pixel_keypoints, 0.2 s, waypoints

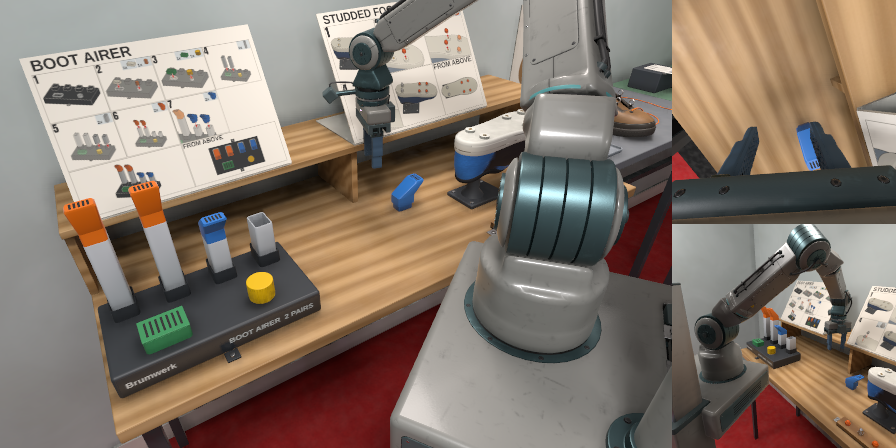R 81 -149 981, 5 83 56, -19 -54 82, 56. Base. Camera 603, -5 -83 -56

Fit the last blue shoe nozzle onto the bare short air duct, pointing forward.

R555319538562406538547387533 B500500500
